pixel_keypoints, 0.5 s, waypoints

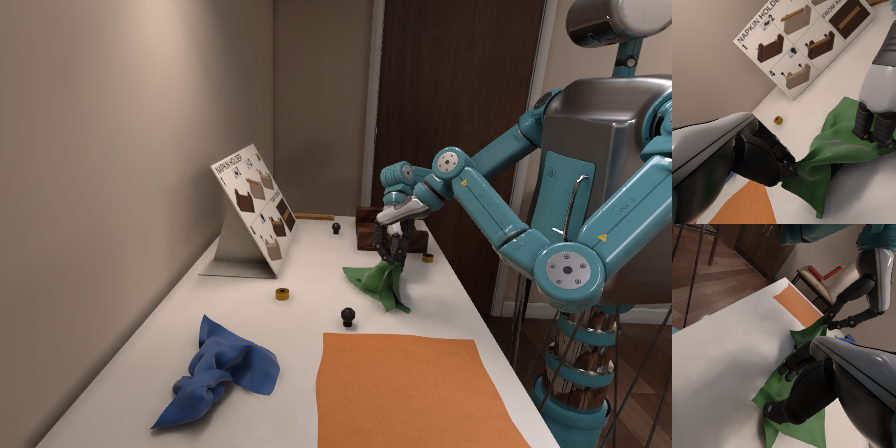R 154 94 1060, -4 95 30, -12 29 -95, 44, tips 15 17 125, 21 76 126, 4 76 126. L 117 68 891, -4 95 30, 99 7 -8, 0, tips 14 -37 125, 19 -51 126, 3 -48 125. Base. Camera 436, 4 -95 -30

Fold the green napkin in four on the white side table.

R563462511559523513559538507t500500499i500500500m500500500 Lt503481493i501514494m501504498
